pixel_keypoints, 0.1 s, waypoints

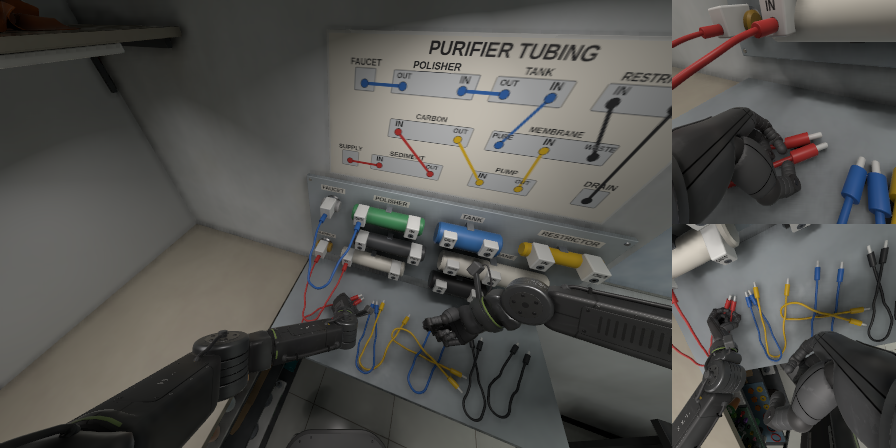R 190 226 493, -94 30 15, 30 56 77, 15, tips 14 20 91, 14 58 91, 6 37 62, -8 34 55, -18 32 50. L 58 283 783, 46 40 79, 54 58 -61, 3, tips 15 -27 90, 16 -50 91, 5 -36 62, -8 -34 55, -18 -33 50. Base. Head 0 44. Camera 745, 0 -72 -69

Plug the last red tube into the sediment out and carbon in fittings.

R641632500585648495585654505t500499500i500500500m500500500l500500500 L500612502516622505515617497t500499500i500504500m500500500r500500500l500500499 B500500500 E500500
